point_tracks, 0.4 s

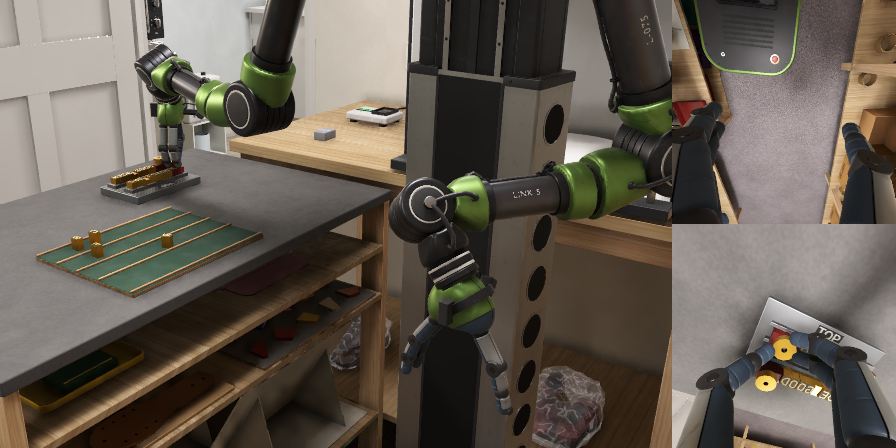R -372 -149 1706, 0 93 36, -7 36 -93, 16, tips 0 -18 144, 12 14 145, -12 15 145. L 160 210 986, -1 93 36, 73 25 -63, 126, tips 0 75 145, 12 -74 147, -12 -74 147. Base. Camera 533, 0 -93 -36
0: (170.2, 107.3, 1.663)
1: (176.2, 156.6, 1.723)
2: (171.9, 160.8, 1.690)
3: (0.000, -0.018, 0.144)
4: (0.012, 0.014, 0.145)
5: (-0.012, 0.015, 0.145)
10: (460.6, 299.5, 0.943)
11: (502.6, 402.0, 0.940)
12: (411.0, 360.2, 1.032)
13: (0.000, 0.075, 0.145)
14: (0.012, -0.074, 0.147)
15: (-0.012, -0.074, 0.147)
base: (0.000, 0.000, 0.000)

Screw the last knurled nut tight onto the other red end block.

0: (170.3, 107.3, 1.662)
1: (176.9, 157.7, 1.714)
2: (171.3, 159.9, 1.696)
3: (0.000, 0.007, 0.131)
4: (0.012, -0.003, 0.137)
5: (-0.012, -0.005, 0.136)
10: (460.9, 299.8, 0.943)
11: (502.8, 402.4, 0.939)
12: (411.2, 360.4, 1.032)
